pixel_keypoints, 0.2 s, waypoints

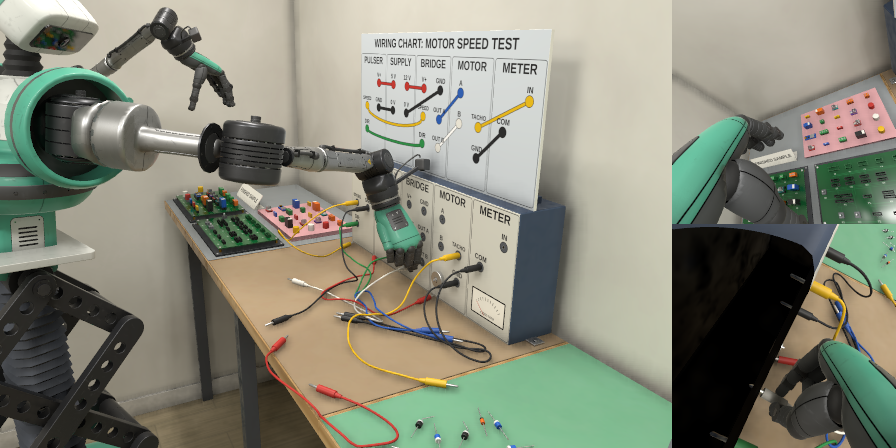R 149 82 1187, 10 73 67, 40 59 -70, 0, tips 15 36 124, 16 58 125, 6 45 63, -10 43 56, -22 42 51. L -319 -308 1466, 2 95 31, -70 23 -67, 96, tips 15 12 123, 21 -106 124, 4 -106 125, -13 -107 122, -28 -104 102. Base. Camera 510, -1 -95 -31

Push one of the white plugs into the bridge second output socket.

R568496500569554501574563501t502509498i501491497m500500500r500499500l500500500 L372248500 B500500500
